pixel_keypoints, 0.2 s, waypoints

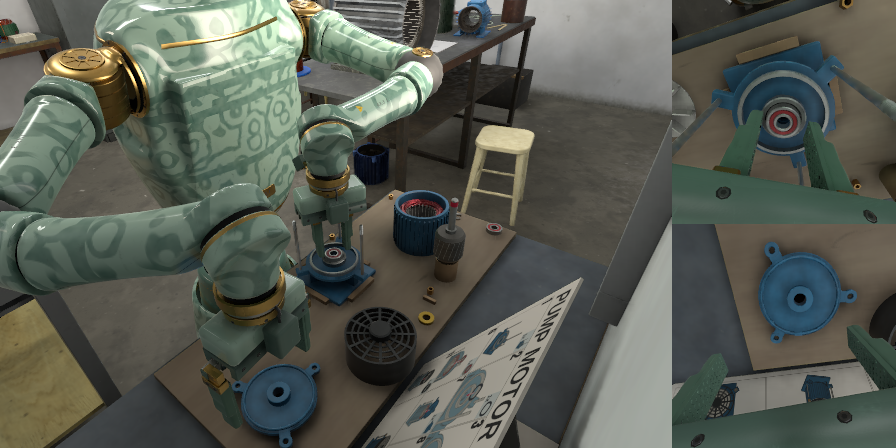R -78 178 497, 4 81 58, 58 -49 65, 110. L -5 38 748, 6 81 58, 93 -25 26, 39. Base. Camera 553, -5 -81 -58

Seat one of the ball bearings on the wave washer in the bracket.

R418617500 L492444500506526496487535504 B500500500
